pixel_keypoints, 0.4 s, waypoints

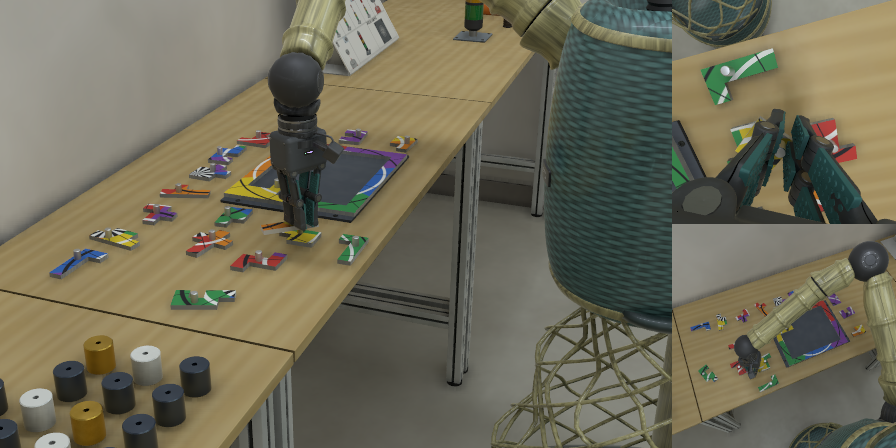R -59 -16 1611, 2 91 41, -79 26 -55, 11. Base. Camera 747, -1 -90 -43

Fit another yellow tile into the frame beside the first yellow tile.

R446355551455453544441453555 B500500500
